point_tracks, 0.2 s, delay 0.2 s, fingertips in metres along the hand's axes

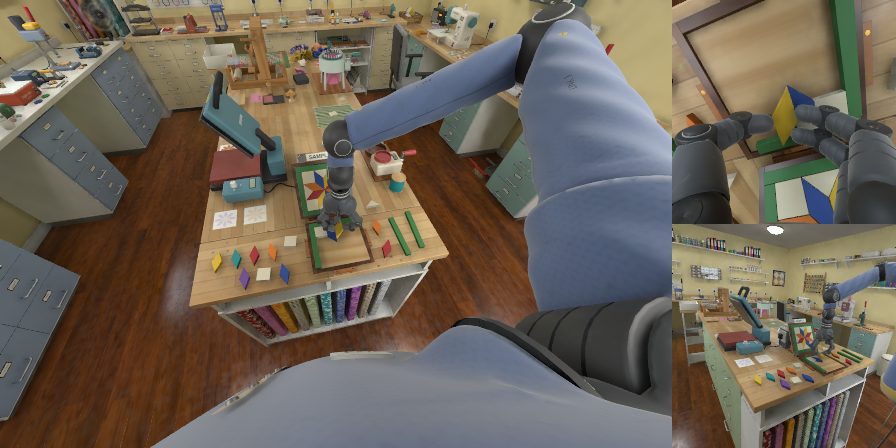R 12 15 832, 0 61 79, -99 -14 10, 22, tips 0 -24 158, 15 22 160, -15 21 160. Base. Head -12 52. Camera 717, 0 -60 -80
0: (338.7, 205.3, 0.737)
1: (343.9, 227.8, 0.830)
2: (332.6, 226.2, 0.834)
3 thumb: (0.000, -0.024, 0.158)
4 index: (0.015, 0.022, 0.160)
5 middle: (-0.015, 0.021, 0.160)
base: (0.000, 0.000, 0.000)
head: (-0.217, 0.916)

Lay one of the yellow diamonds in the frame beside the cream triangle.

0: (339.9, 204.6, 0.739)
1: (343.1, 226.8, 0.833)
2: (335.8, 225.8, 0.836)
3 thumb: (0.000, -0.021, 0.157)
4 index: (0.015, 0.019, 0.159)
5 middle: (-0.015, 0.018, 0.159)
base: (0.000, 0.000, -0.001)
